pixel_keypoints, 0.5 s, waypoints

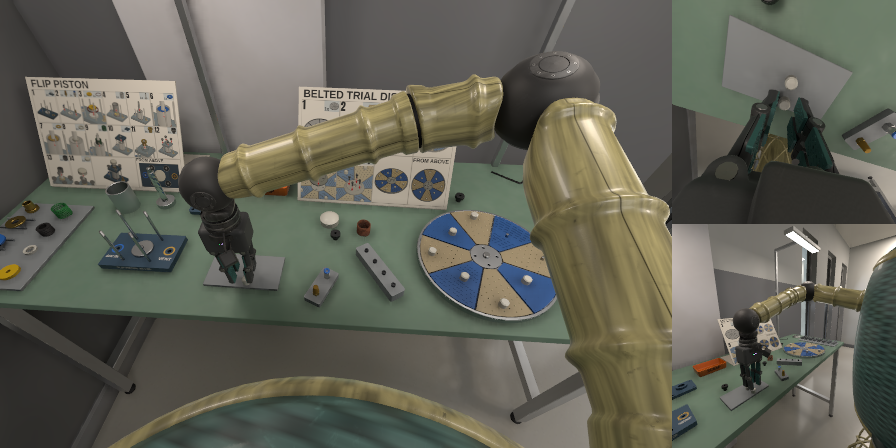R -201 96 657, 0 69 73, 100 -1 0, 24. Base. Head 17 47. Camera 602, 0 -69 -73

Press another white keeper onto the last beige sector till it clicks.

R393517518 B500500500 E500500
